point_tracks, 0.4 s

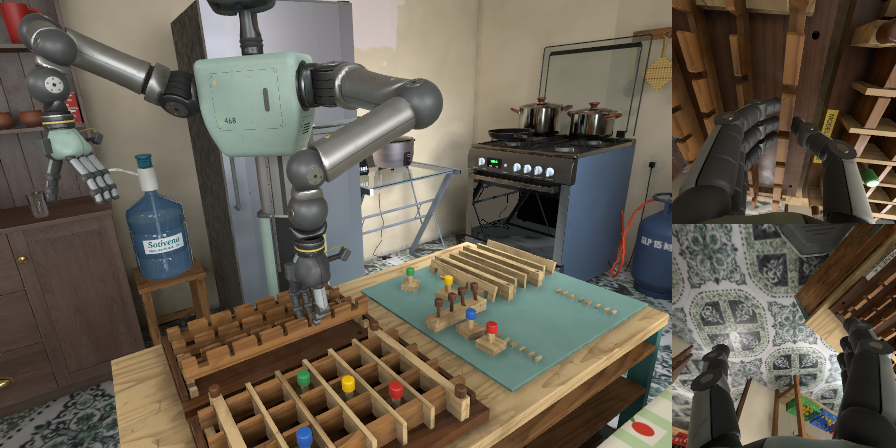R -577 -64 915, 6 95 32, 97 2 -24, 126, tips 0 -75 145, 23 74 147, 0 74 147, -23 74 147. L -48 189 858, 2 93 38, 51 32 -80, 8, tips 0 15 145, 23 -10 147, 0 -11 146, -23 -11 147. Base. Camera 542, -6 -95 -32
0: (63.0, 140.3, 0.876)
1: (51.7, 194.4, 0.932)
2: (105.1, 194.3, 0.897)
3: (0.000, -0.075, 0.145)
4: (0.023, 0.074, 0.147)
5: (0.000, 0.074, 0.147)
6: (-0.023, 0.074, 0.147)
10: (309.5, 262.3, 0.812)
11: (315.2, 316.3, 0.847)
12: (309.1, 309.8, 0.869)
13: (0.000, 0.015, 0.145)
14: (0.023, -0.010, 0.147)
15: (0.000, -0.011, 0.146)
16: (-0.023, -0.011, 0.147)
base: (0.000, 0.000, 0.000)

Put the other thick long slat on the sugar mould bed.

0: (62.9, 140.3, 0.876)
1: (51.6, 194.4, 0.932)
2: (105.0, 194.3, 0.897)
10: (308.5, 265.8, 0.817)
11: (314.3, 318.7, 0.853)
12: (309.8, 314.2, 0.869)
13: (0.000, -0.009, 0.133)
14: (0.023, 0.004, 0.141)
15: (0.000, 0.003, 0.140)
16: (-0.023, 0.004, 0.141)
